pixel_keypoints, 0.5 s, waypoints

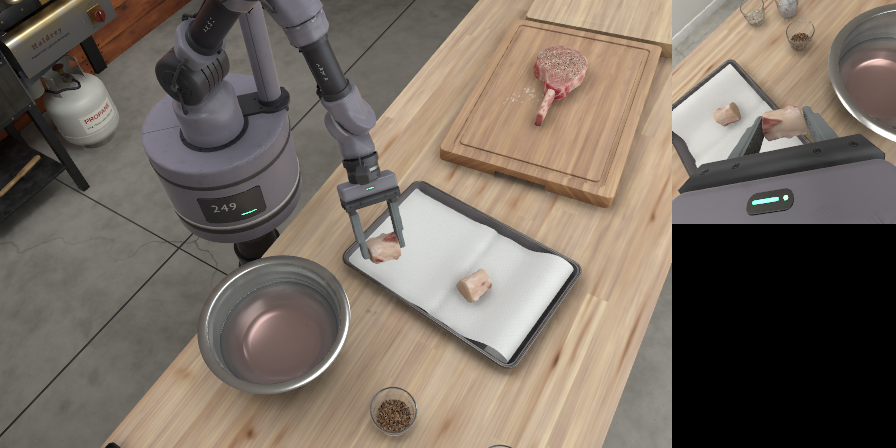R 93 45 1146, 26 92 30, -95 30 -12, 64. Camera 1994, -10 -61 -79

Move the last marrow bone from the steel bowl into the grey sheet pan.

R568455562601517565573541559
